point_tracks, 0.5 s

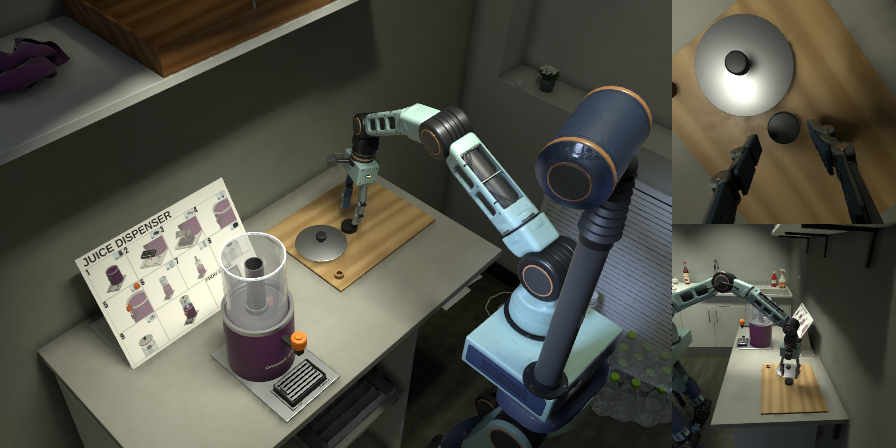R 44 -40 2058, -14 76 63, -40 -63 67, 63. Base. Camera 2245, 2 -73 -68
0: (357.7, 174.4, 1.982)
1: (356.9, 218.0, 2.030)
2: (344.6, 199.9, 2.085)
base: (0.000, 0.000, 0.000)

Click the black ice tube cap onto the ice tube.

0: (355.3, 185.2, 2.003)
1: (354.6, 228.0, 2.051)
2: (342.5, 209.9, 2.106)
